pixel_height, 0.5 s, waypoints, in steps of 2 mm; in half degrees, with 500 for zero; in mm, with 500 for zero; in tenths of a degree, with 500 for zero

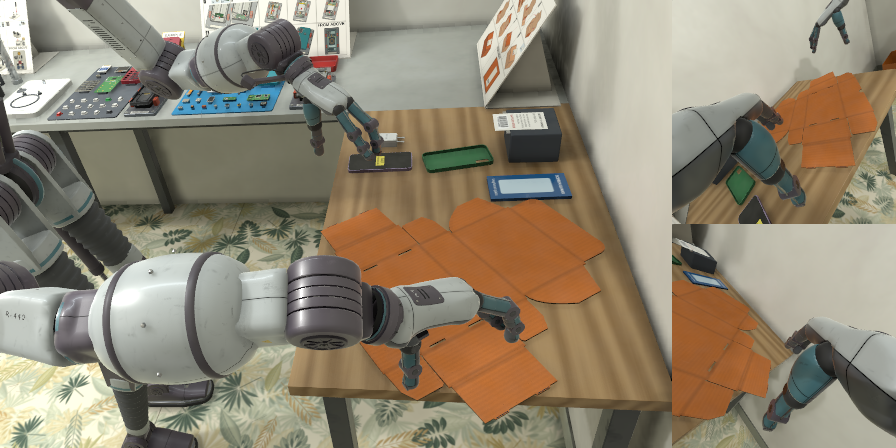R 89 634 504, 25 97 6, 90 -26 34, 119, tips 21 -14 152, 30 130 154, 6 130 154. L -56 630 1031, 20 97 -15, -76 25 59, 119, tips 22 14 152, 30 -130 154, 6 -130 154. Base. Camera 1531, -7 62 78, 99 11 0

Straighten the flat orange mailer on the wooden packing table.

R469309446505484497500t500500500i500500500m500500500 L342149450500500500500 B500500500
